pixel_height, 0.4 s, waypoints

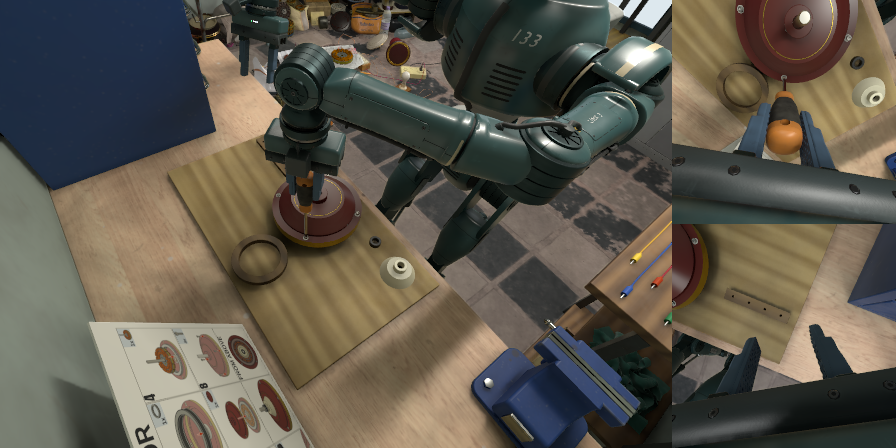R -144 474 737, -12 94 -33, -94 0 34, 54. L -17 459 387, 1 100 -1, 97 -1 -25, 30. Base. Camera 667, 6 82 57, 100 -8 0

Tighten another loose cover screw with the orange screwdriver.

R257073193500500500500 L304189208500600501489 B500500500
